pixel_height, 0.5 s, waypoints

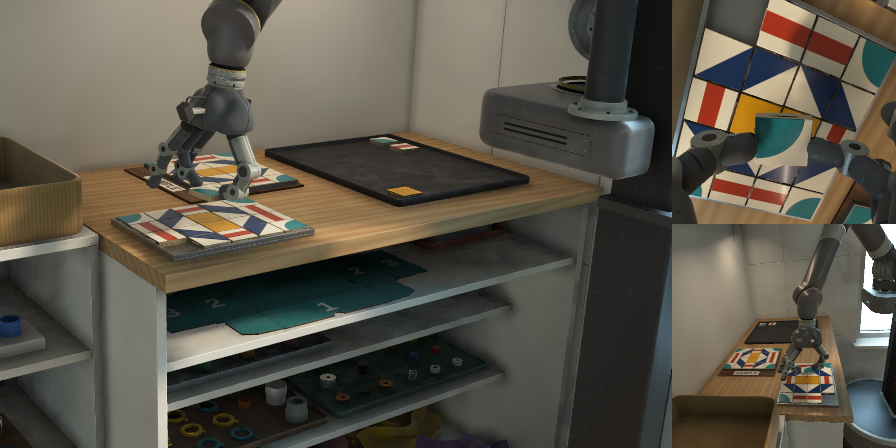R -187 431 1519, -13 99 -2, -82 -9 57, 41, tips 0 -34 159, 30 95 176, 0 30 160, -30 97 176. Base. Camera 498, 1 30 95, 100 -4 0

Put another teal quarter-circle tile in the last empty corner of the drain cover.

R186221045500530503485t500507497i500501500m500490496r500500500
